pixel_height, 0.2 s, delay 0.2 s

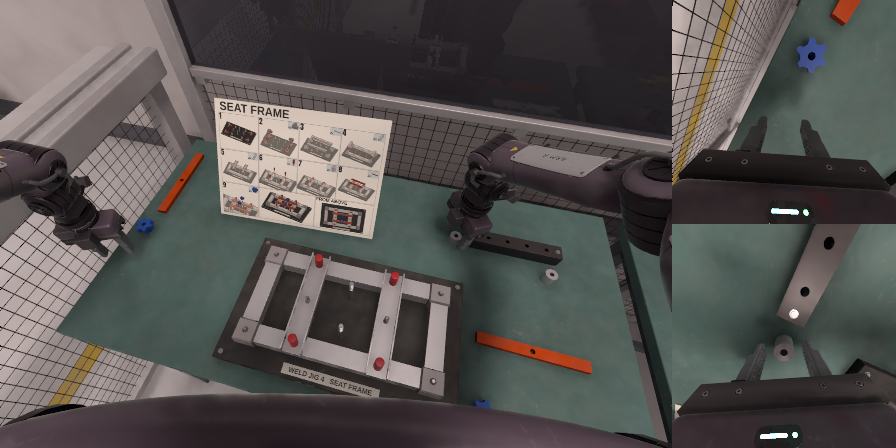R 307 704 441, 0 100 0, 26 0 -97, 52. L -516 668 380, 0 100 1, 98 0 18, 47. Base. Head 3 56. Camera 714, 0 83 56, 100 0 0

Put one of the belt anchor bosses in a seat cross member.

R455235010500500500458 L115248045 B500500500
